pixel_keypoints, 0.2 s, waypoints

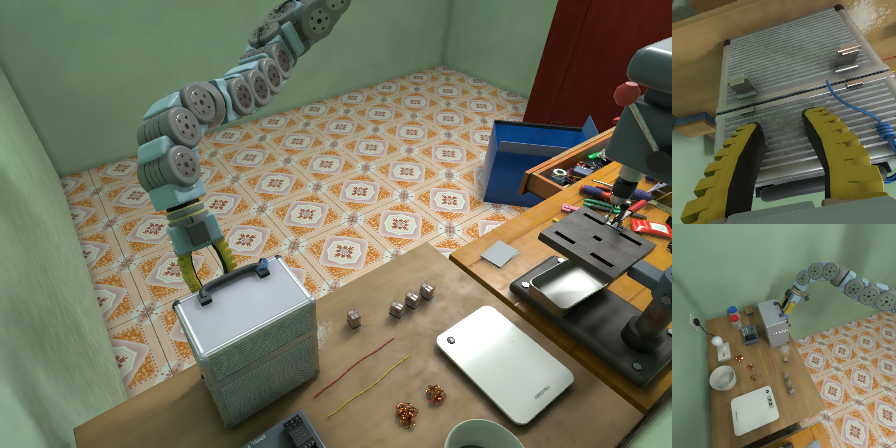R -208 118 746, 32 93 19, 83 -37 42, 38. Base. Camera 768, -1 -76 -65

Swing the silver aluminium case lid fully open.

R356494474368601471397581469 B500500500
